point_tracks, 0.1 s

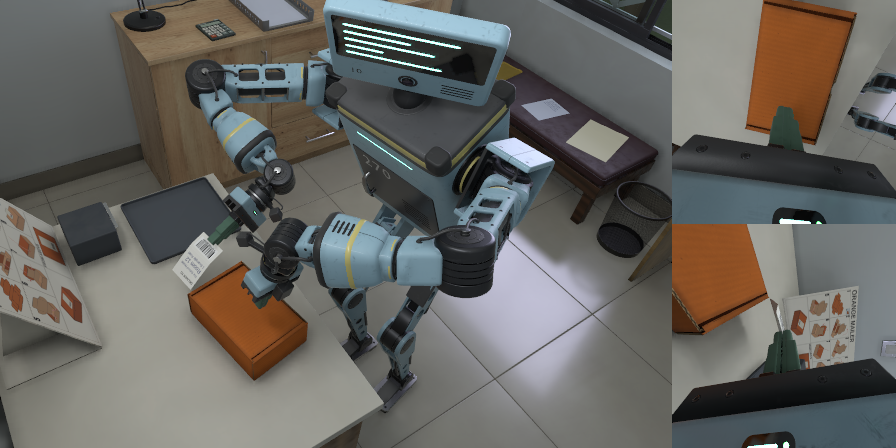R -275 36 1249, -69 70 -17, -24 -45 -86, 0. L -155 160 1138, -33 60 72, 70 -35 62, 0. Base. Camera 1081, 8 -70 -71
0: (251.9, 202.1, 1.270)
1: (215.7, 240.6, 1.258)
2: (212.0, 236.9, 1.241)
10: (274.9, 268.8, 1.051)
11: (263.9, 298.2, 1.144)
12: (256.3, 302.4, 1.132)
base: (0.000, 0.000, 0.000)

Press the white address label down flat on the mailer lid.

0: (266.7, 214.2, 1.247)
1: (230.1, 253.5, 1.235)
2: (226.5, 249.9, 1.218)
